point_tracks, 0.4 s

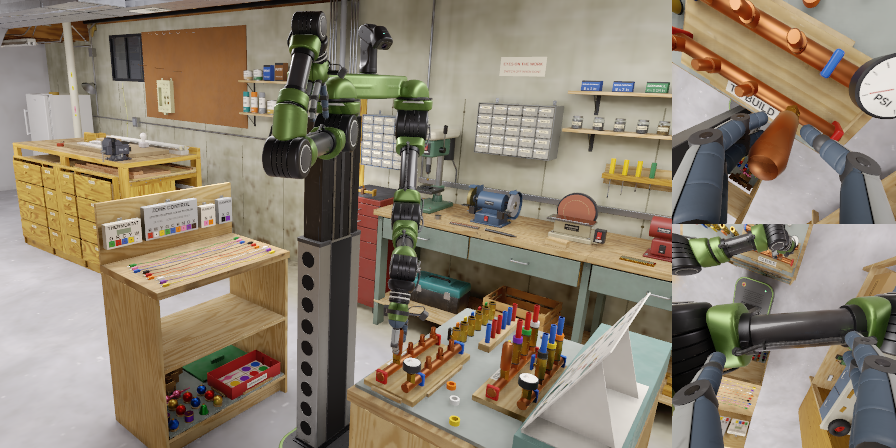R -51 -304 1425, -2 96 27, -30 25 -92, 126, tips 0 -75 146, 12 74 147, -12 74 147. L 184 354 1523, 5 87 48, -29 48 -83, 35, tips 0 27 145, 12 -26 147, -12 -26 147. Base. Camera 1733, 3 -96 -27
0: (317.1, 68.7, 1.393)
1: (324.7, 112.3, 1.493)
2: (307.4, 115.2, 1.358)
3: (0.000, -0.075, 0.146)
4: (0.012, 0.074, 0.147)
5: (-0.012, 0.074, 0.147)
10: (397.4, 310.3, 1.465)
11: (395.0, 348.6, 1.500)
12: (398.6, 336.1, 1.546)
13: (0.000, 0.027, 0.145)
14: (0.012, -0.026, 0.147)
15: (-0.012, -0.026, 0.147)
base: (0.000, 0.000, 0.000)

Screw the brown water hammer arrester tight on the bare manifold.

0: (317.0, 68.7, 1.393)
1: (324.7, 112.3, 1.493)
2: (307.4, 115.2, 1.358)
10: (397.4, 310.9, 1.466)
11: (395.2, 348.5, 1.503)
12: (398.5, 337.1, 1.545)
13: (0.000, 0.023, 0.145)
14: (0.012, -0.022, 0.147)
15: (-0.012, -0.021, 0.147)
